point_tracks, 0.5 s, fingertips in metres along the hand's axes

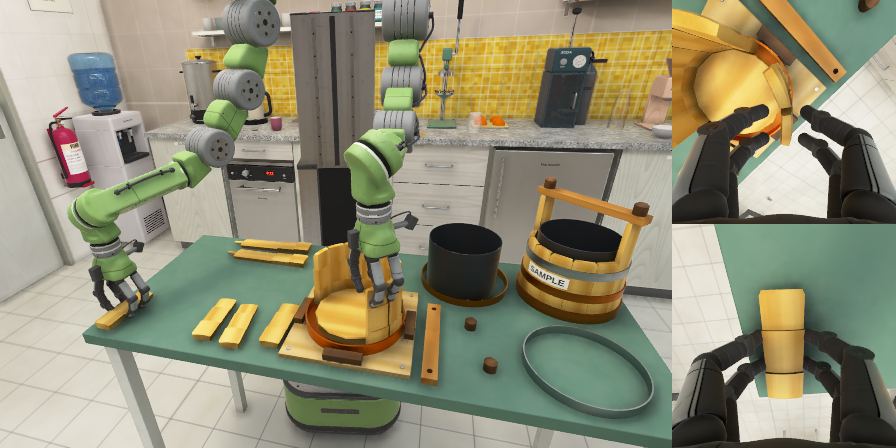R -508 198 917, 4 90 43, 95 10 -30, 39, tips 18 -28 146, 18 27 146, -18 27 146, -18 -27 146. L 73 125 713, 5 91 42, 42 36 -83, 34, tips 19 25 147, 18 -25 147, -18 -25 147, -18 25 147. Base. Camera 1370, -4 -90 -43
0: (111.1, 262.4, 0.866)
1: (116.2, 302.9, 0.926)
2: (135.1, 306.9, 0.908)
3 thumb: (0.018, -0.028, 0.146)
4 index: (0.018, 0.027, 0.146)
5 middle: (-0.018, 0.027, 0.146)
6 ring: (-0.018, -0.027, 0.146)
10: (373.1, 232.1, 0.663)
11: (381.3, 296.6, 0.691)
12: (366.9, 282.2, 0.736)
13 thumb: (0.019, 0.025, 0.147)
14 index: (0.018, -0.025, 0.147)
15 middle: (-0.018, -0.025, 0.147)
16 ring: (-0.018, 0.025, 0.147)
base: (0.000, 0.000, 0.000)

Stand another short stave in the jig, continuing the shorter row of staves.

0: (108.4, 239.3, 0.838)
1: (121.0, 283.2, 0.897)
2: (133.8, 285.7, 0.880)
3 thumb: (0.018, -0.020, 0.145)
4 index: (0.018, 0.014, 0.142)
5 middle: (-0.018, 0.015, 0.143)
6 ring: (-0.018, -0.014, 0.143)
10: (368.1, 208.3, 0.650)
11: (376.6, 274.9, 0.679)
12: (360.9, 261.7, 0.722)
16 ring: (-0.018, 0.026, 0.147)
